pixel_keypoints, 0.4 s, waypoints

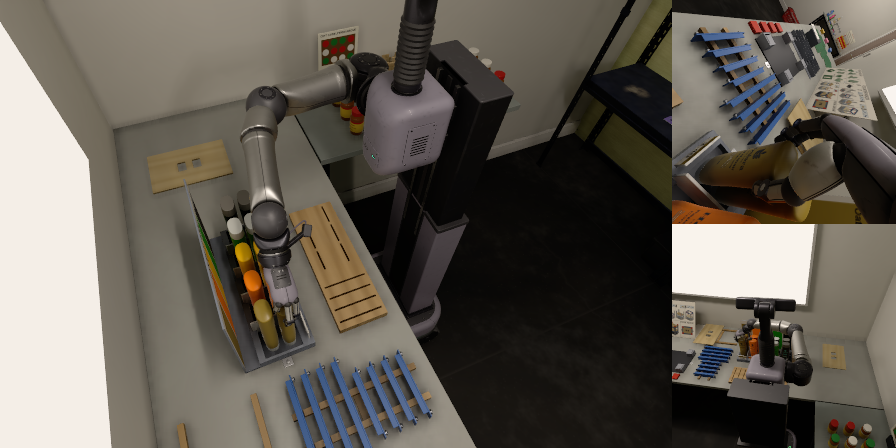R -108 175 872, -17 64 75, 39 74 -54, 46, tips 14 8 105, 21 66 105, 5 68 105, -8 36 47. Base. Camera 955, 1 -60 -80

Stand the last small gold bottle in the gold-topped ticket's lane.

R453576501442598505454646497t499492500i500509500m500509500r500499502
